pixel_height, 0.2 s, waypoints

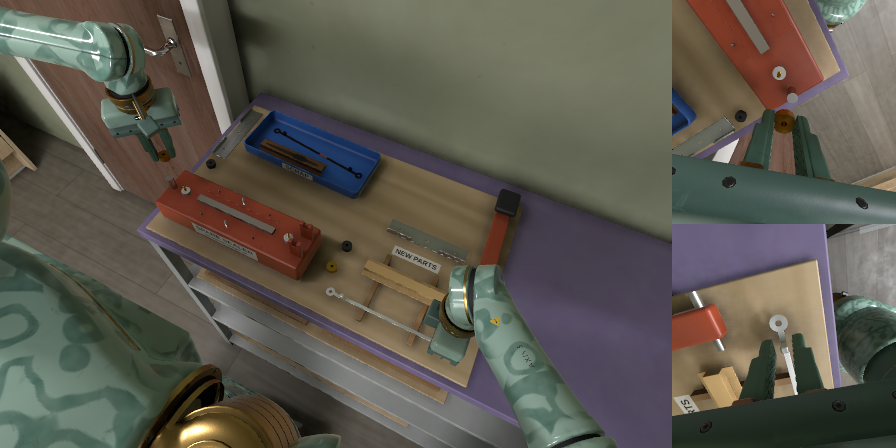R 193 705 200, 0 100 -1, -45 -1 -89, 18. L -317 575 515, 0 100 -1, -95 0 -31, 20. Base. Camera 739, 1 85 53, 100 -1 0

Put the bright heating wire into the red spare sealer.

R440341031500500500482 L161151164500500500480 B500500500
